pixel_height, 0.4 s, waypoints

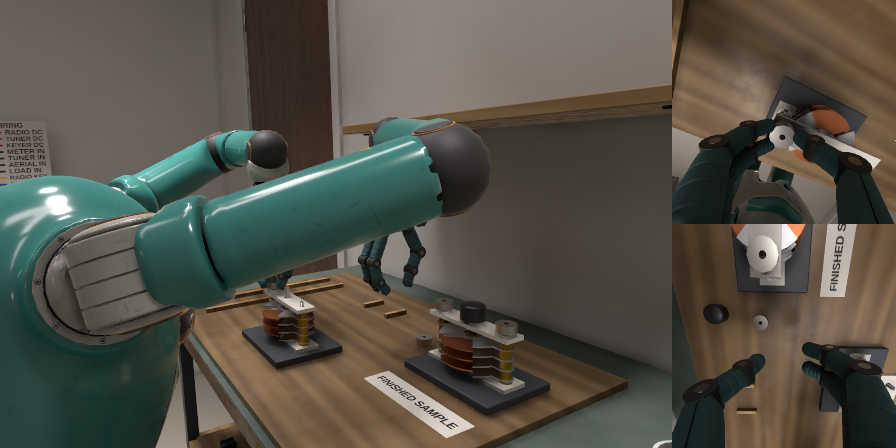R 90 218 791, 0 100 1, -84 0 -54, 40, tips 0 -29 145, 12 28 147, -12 27 146. L -122 227 865, 0 100 1, 78 1 -63, 18, tips 0 18 145, 12 -17 146, -12 -17 146. Base. Camera 346, -1 15 99, 100 4 0

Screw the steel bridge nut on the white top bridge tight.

R393280128500500500501t500500500i500500500m500500500 L273278119501611500485t500492497i500507498m500506498
